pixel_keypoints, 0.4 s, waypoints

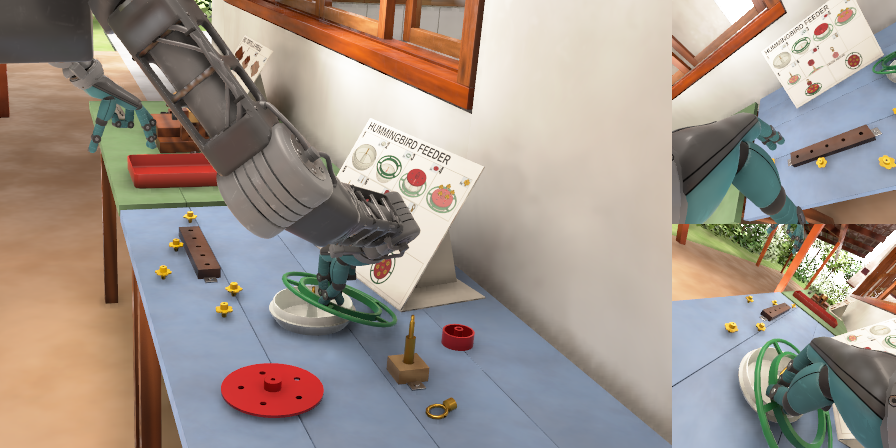R -6 126 1406, -13 89 44, -44 -45 78, 0, tips 31 48 121, 22 56 126, 5 38 116, -10 43 56. L -418 -156 1653, -6 94 32, -83 13 -54, 96, tips 15 12 123, 23 -106 124, 6 -106 125, -10 -41 66. Base. Camera 640, 6 -94 -32

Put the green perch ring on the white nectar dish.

R503516507497618502492609502t482520490i498481491m500501501r500500500 L286289500t500500500i499500500m500500500r500500500 B500500500
